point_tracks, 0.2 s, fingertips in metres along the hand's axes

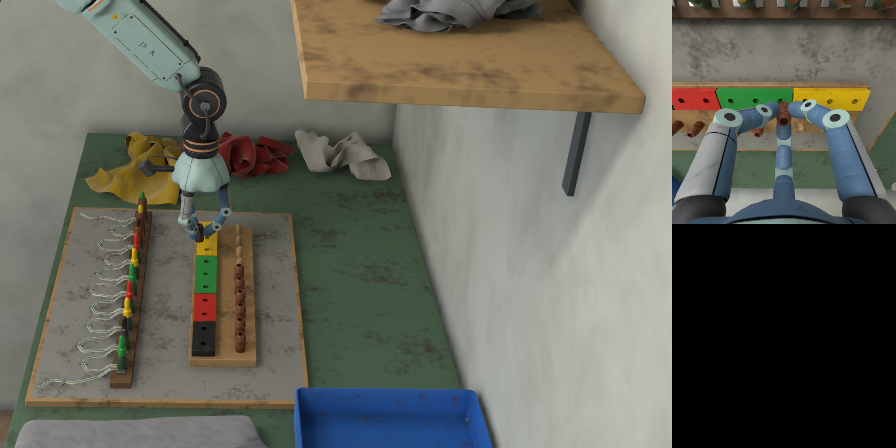R -236 8 1872, -8 86 50, 42 -42 80, 11, tips 0 -14 146, 12 7 146, -11 6 146. Base. Camera 1861, 8 -86 -50
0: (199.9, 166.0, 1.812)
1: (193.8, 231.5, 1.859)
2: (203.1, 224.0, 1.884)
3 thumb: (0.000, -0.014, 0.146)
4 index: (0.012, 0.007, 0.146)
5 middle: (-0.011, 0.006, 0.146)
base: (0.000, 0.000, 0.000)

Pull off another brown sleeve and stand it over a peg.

0: (224.0, 172.5, 1.819)
1: (218.4, 237.2, 1.867)
2: (226.3, 230.5, 1.889)
3 thumb: (0.000, 0.007, 0.133)
4 index: (-0.013, -0.009, 0.126)
5 middle: (0.013, -0.008, 0.128)
